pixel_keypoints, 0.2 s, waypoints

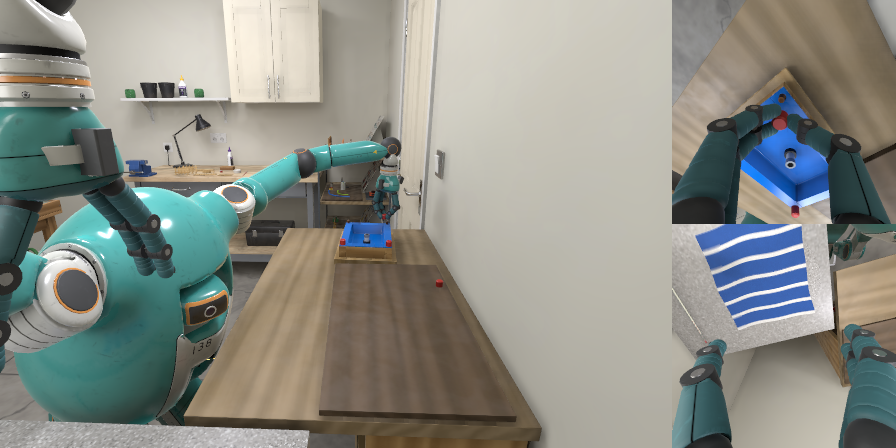R -198 59 291, 1 95 30, 25 -29 92, 126, tips 0 -75 146, 12 74 147, -12 74 147. L 176 -32 1281, -2 94 34, 67 26 -70, 6, tips 0 11 143, 12 -11 145, -12 -13 146. Base. Camera 454, 0 -95 -30

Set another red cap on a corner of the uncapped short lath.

R219382501 L551436500550486503547485498t500482491i500514494m500518492
